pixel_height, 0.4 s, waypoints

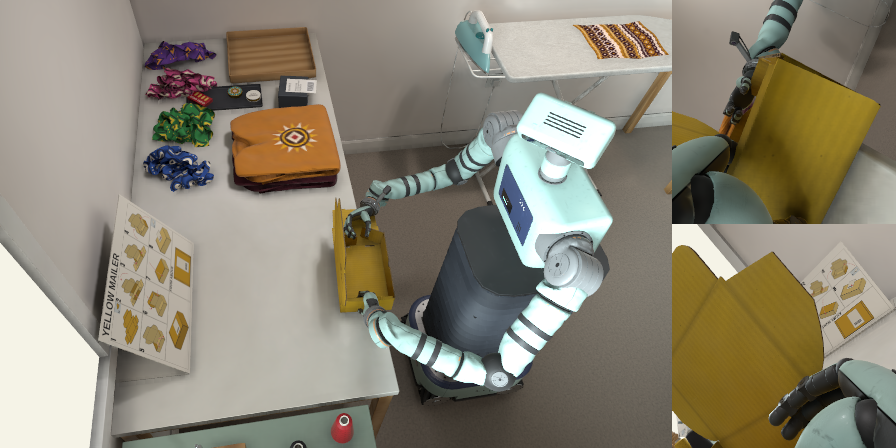R 127 1294 906, 13 -2 -99, -99 -11 -13, 26, tips 13 21 104, 18 59 105, 3 59 105. L 126 1346 683, -35 91 21, 0 23 -97, 4, tips 12 -33 103, 17 -50 104, 4 -50 104. Base. Camera 1368, 3 81 59, 100 -4 0

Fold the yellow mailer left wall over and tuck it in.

R359235066499501499508t491493499i500500500m498502501 L359310003501501500496t504477488i500513495m500507497 B500500500
